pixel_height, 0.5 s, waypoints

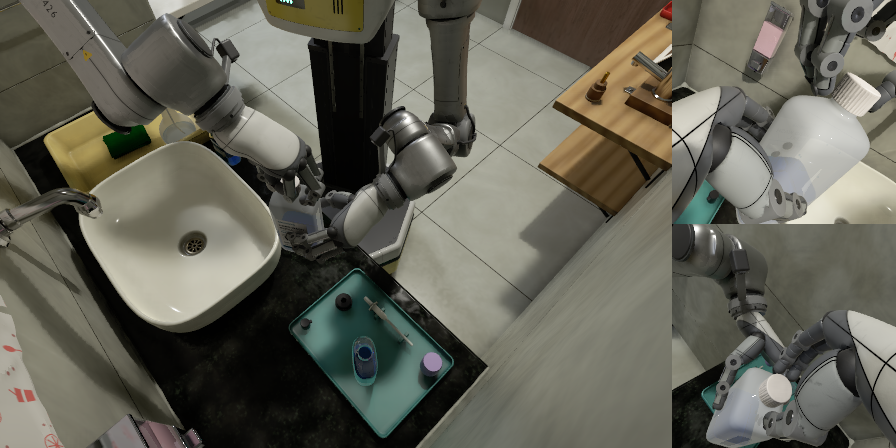R -92 487 365, 0 100 0, 91 0 -42, 42, tips 14 21 134, 25 80 135, 7 80 135, -11 43 71. L -87 591 365, -85 46 24, 27 0 96, 51, tips 13 -14 134, 24 -81 136, 6 -82 136, -11 -83 131. Base. Camera 856, -4 85 52, 100 4 0

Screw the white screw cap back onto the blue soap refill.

R289182370500432500492t501508500i500495499m500495500r500500499 L300222265500500500485t509461490i499520495m500513497r501505499 B500500500
